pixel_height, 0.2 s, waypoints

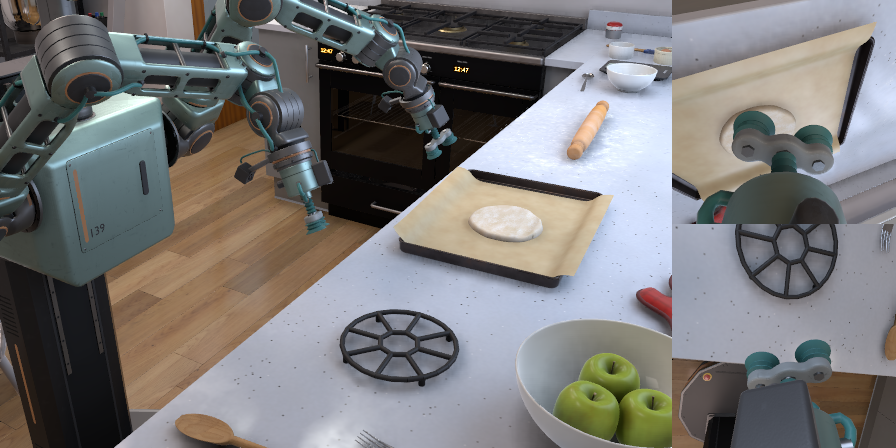R -31 512 1004, 34 87 -36, -9 -35 -93, 40. L 215 536 1416, 46 89 4, 71 -39 58, 40. Camera 668, 0 45 89, 100 1 0

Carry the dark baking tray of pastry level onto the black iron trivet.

R338226157488487493500 L453142137503510487500
